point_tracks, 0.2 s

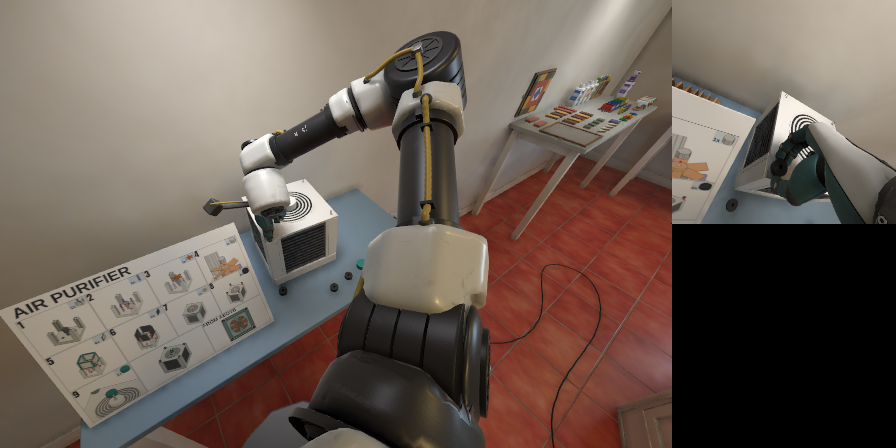R -176 20 673, -3 73 68, -29 -66 69, 21, tips 15 26 124, 24 64 125, 6 61 126, -10 40 66, -21 39 60. Base. Head -64 42. Camera 703, 3 -73 -68
0: (259.8, 193.7, 0.591)
1: (268.4, 236.4, 0.659)
2: (266.6, 225.5, 0.688)
3: (0.015, 0.026, 0.124)
4: (0.024, 0.064, 0.125)
5: (0.006, 0.061, 0.126)
6: (-0.010, 0.040, 0.066)
7: (-0.021, 0.039, 0.060)
base: (0.000, 0.000, 0.000)
head: (-1.115, 0.734)

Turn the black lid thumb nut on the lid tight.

0: (259.8, 193.8, 0.591)
1: (268.3, 236.1, 0.660)
2: (266.7, 226.1, 0.686)
3: (0.015, 0.030, 0.124)
4: (0.023, 0.064, 0.125)
5: (0.006, 0.060, 0.125)
7: (-0.021, 0.039, 0.059)
head: (-1.113, 0.733)
